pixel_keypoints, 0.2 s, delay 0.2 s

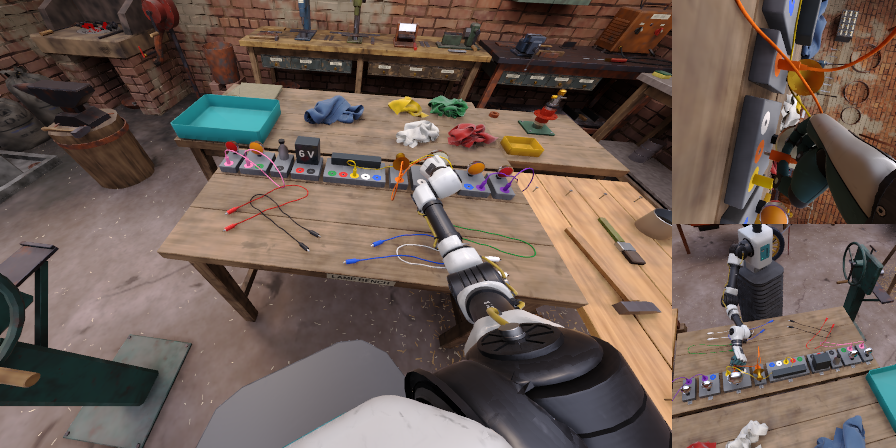R 382 -184 839, 69 -3 73, -55 -68 49, 2, tips 17 34 107, 19 56 108, 6 45 63, -10 42 56, -22 41 51. Base. Camera 1390, 3 -63 -78

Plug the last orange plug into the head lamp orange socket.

R589415506601427511599424505t502513494i502488493m500500500r500500500l500500500 B500500500
